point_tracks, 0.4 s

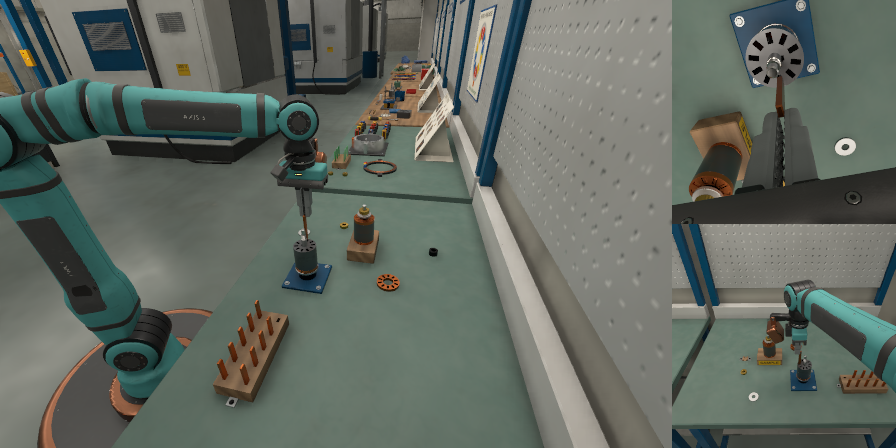R -76 -33 755, 3 85 52, -97 -10 21, 4. Camera 555, -3 -85 -52
0: (300.4, 164.0, 0.692)
1: (309.1, 210.3, 0.752)
2: (300.1, 209.4, 0.757)

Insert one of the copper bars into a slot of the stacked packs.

0: (302.0, 179.2, 0.711)
1: (309.7, 223.1, 0.772)
2: (302.3, 222.4, 0.776)
